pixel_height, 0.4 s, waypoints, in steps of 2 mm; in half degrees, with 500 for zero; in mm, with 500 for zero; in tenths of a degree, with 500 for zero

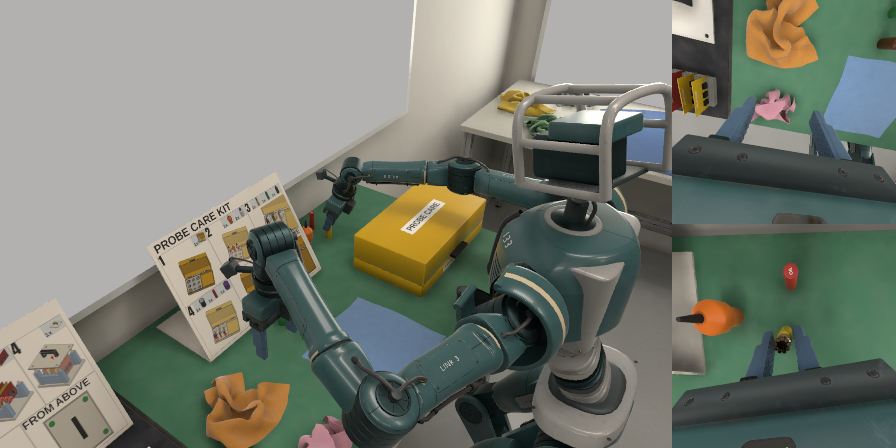R -18 902 1343, -31 94 14, 39 -1 92, 25. L -104 705 685, -1 100 0, 59 1 81, 69. Base. Camera 1753, 0 56 83, 100 0 0

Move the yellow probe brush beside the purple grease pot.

R328223426500500500494
